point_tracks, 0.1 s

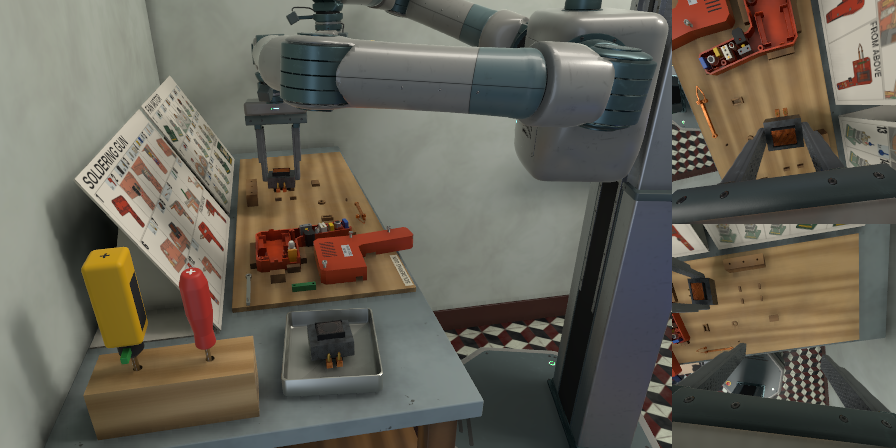R -12 -308 1251, 3 90 42, 13 -42 90, 128. L -122 -111 1120, 3 91 42, -100 5 -3, 60. Base. Camera 475, -3 -90 -43
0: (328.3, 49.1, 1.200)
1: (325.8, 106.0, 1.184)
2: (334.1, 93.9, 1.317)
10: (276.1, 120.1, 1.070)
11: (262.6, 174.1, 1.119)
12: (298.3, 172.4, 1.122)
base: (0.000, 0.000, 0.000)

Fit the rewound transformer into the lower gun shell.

0: (328.1, 49.3, 1.199)
1: (325.7, 106.3, 1.184)
2: (333.9, 94.0, 1.316)
10: (270.2, 124.1, 0.993)
11: (258.9, 182.2, 1.041)
12: (292.5, 179.8, 1.046)
